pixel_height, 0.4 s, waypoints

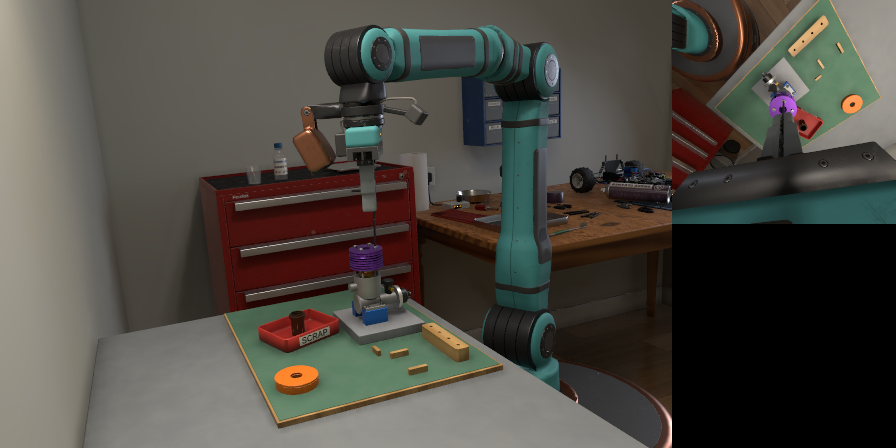R 41 153 884, 0 100 0, -14 0 -99, 3. Camera 372, -2 20 98, 100 8 0

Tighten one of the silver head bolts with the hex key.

R369203218499518501498
